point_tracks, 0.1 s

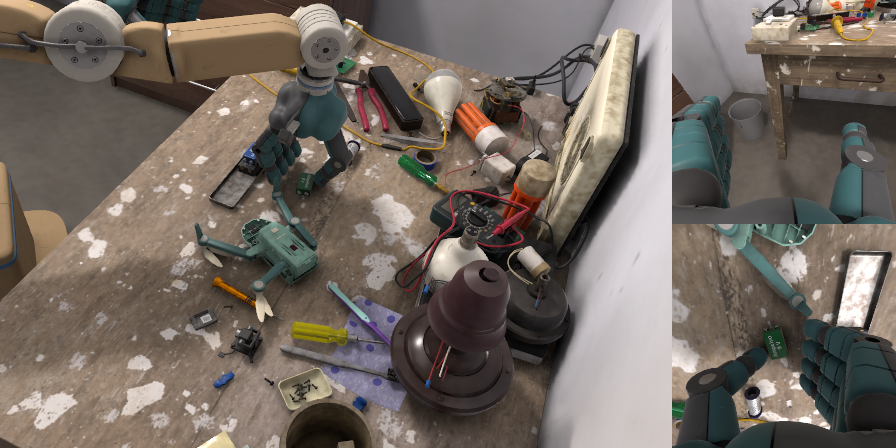R -59 -105 1091, -14 66 74, -91 -37 16, 47, tips 0 -38 180, 43 36 184, 14 36 184, -14 36 184, -43 36 184. L -401 -494 1513, 88 42 23, -18 73 -66, 156, tips 0 97 180, 43 -93 183, 14 -93 183, -14 -93 183, -43 -93 183. Camera 1527, 11 -68 -73
0: (309.5, 113.0, 1.003)
1: (319.4, 172.2, 1.086)
2: (285.9, 159.0, 1.097)
3: (0.000, -0.038, 0.180)
4: (0.043, 0.036, 0.184)
5: (0.014, 0.036, 0.184)
6: (-0.014, 0.036, 0.184)
7: (-0.043, 0.036, 0.184)
10: (130.7, 3.1, 1.485)
11: (163.2, 45.9, 1.455)
12: (188.0, 9.9, 1.571)
13: (0.000, 0.097, 0.180)
14: (0.043, -0.093, 0.183)
15: (0.014, -0.093, 0.183)
16: (-0.014, -0.093, 0.183)
17: (-0.043, -0.093, 0.183)

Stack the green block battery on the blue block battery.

0: (307.4, 114.9, 0.999)
1: (320.1, 175.1, 1.081)
2: (281.3, 159.9, 1.094)
3: (0.000, -0.043, 0.180)
4: (0.043, 0.040, 0.183)
5: (0.014, 0.040, 0.183)
6: (-0.014, 0.040, 0.183)
7: (-0.043, 0.040, 0.183)
10: (130.6, 3.1, 1.485)
11: (163.2, 45.9, 1.455)
12: (188.0, 9.8, 1.571)
